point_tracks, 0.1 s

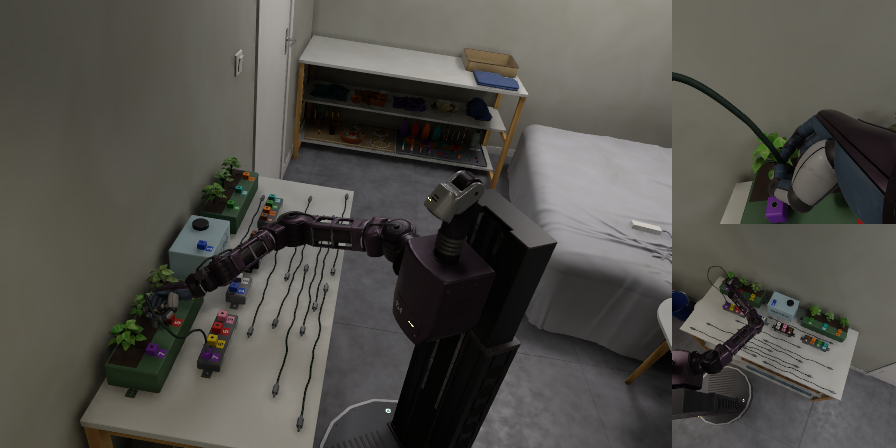R -442 230 1202, -38 83 -40, -92 -30 24, 0, tips 15 28 91, 16 43 92, 6 38 53, -8 36 47, -18 36 43. Base. Camera 1075, 12 -82 -57
0: (175.3, 275.1, 1.250)
1: (153.4, 320.6, 1.200)
2: (146.5, 317.7, 1.204)
3: (0.015, 0.028, 0.091)
4: (0.016, 0.043, 0.092)
5: (0.006, 0.038, 0.053)
6: (-0.008, 0.036, 0.047)
7: (-0.018, 0.036, 0.043)
base: (0.000, 0.000, 0.000)

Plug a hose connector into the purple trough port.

0: (174.6, 278.3, 1.248)
1: (152.4, 323.7, 1.194)
2: (145.4, 320.8, 1.199)
3: (0.017, 0.046, 0.080)
4: (0.019, 0.026, 0.079)
